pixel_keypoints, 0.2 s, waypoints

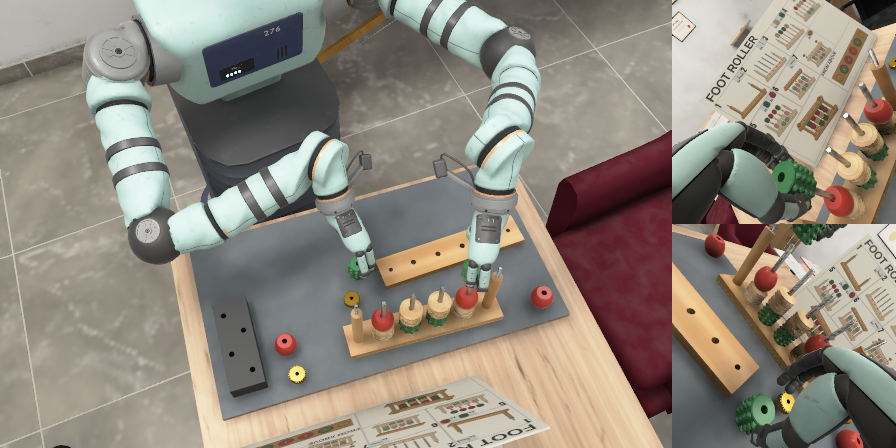R 39 56 1132, 5 50 86, 41 77 -48, 47, tips 13 10 105, 18 69 105, 4 69 105. L 210 68 981, 6 51 86, 10 -86 50, 30, tips 13 -18 104, 18 -60 105, 3 -61 105. Camera 1077, -5 -50 -86

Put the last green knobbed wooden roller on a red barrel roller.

R519495500512522501530571499t499500500i500500500m500500500 L646514513635556507635587515t501486497i499509498m500505499
